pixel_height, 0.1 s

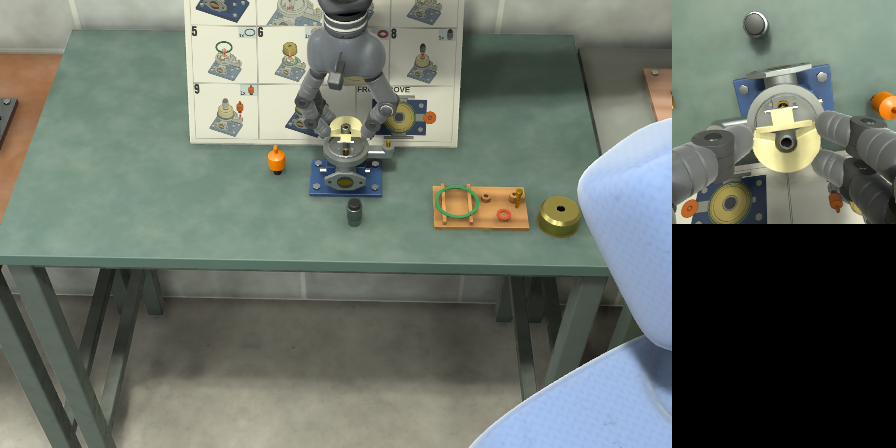R 3 946 1041, 0 100 0, -97 0 26, 42, tips 0 -33 176, 15 31 178, -15 32 178. Base. Camera 1070, -1 75 66, 100 1 0

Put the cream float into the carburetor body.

R346126116500500500485t500506498i500495499m500495499 B500500500
